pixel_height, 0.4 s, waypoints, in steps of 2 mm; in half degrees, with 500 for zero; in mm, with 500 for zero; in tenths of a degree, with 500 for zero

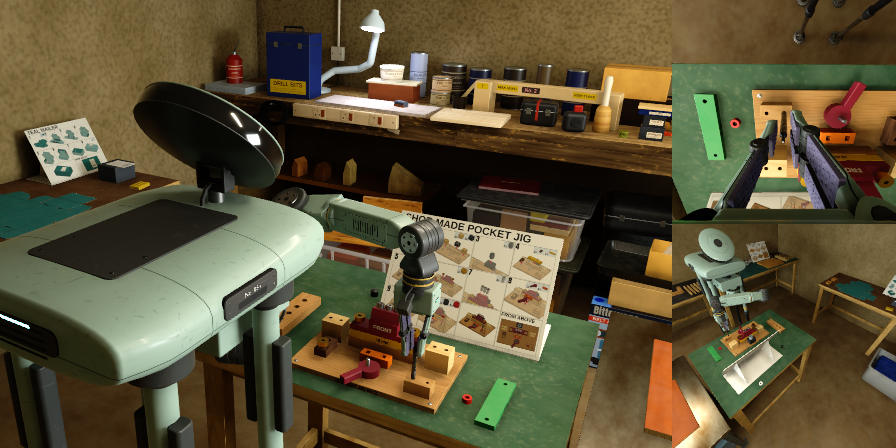R 180 721 1152, 1 100 0, -88 1 47, 16. Base. Camera 1691, 1 36 93, 100 -2 0

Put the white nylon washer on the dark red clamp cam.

R401311514500484500522 B500500500
